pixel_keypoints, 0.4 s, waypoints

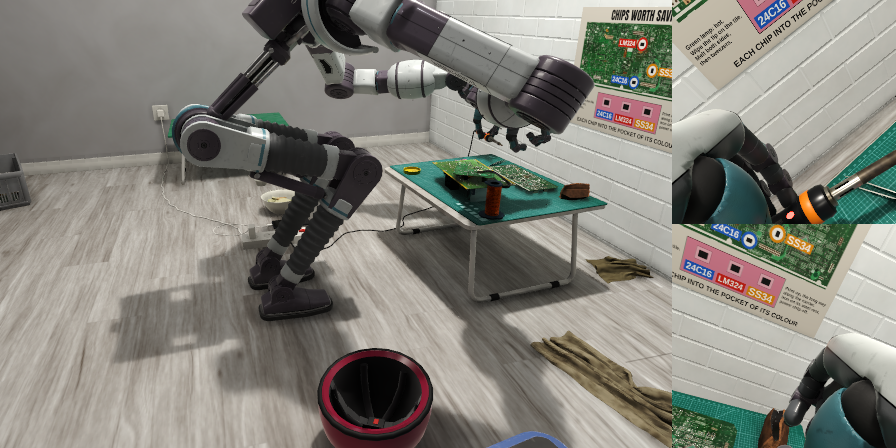R 579 -224 1512, 28 78 55, 95 -30 -7, 10, tips 24 37 133, 26 79 135, 8 54 93. L 578 -347 1957, 7 91 42, -99 11 -8, 17, tips 22 -38 154, 32 -76 153, 5 -76 152. Base. Camera 843, -2 -92 -39

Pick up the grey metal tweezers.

R675337608673390602685388594t500500500i501500500m500500500 L625301551622344558627343558t501482495i500508498m500506497 B500500500
